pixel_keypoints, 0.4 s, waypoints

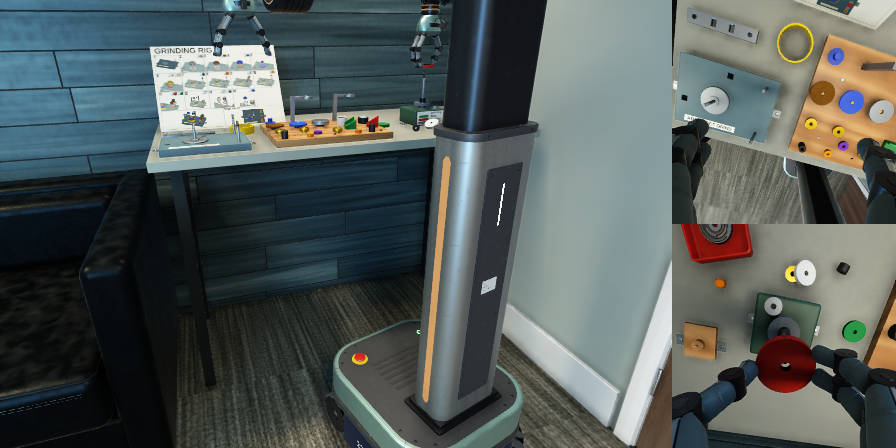R 309 -554 1462, 0 92 40, -85 21 -49, 46, tips 0 -31 145, 12 32 146, -12 32 146. L -263 -491 1204, 1 92 39, 85 -22 49, 126, tips 0 75 145, 12 -74 147, -12 -74 147. Base. Camera 1124, -1 -92 -39

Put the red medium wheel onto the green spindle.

R590203504593260501582261506t500514497i500491498m500488498 L403169499431239499382241499 B500500500
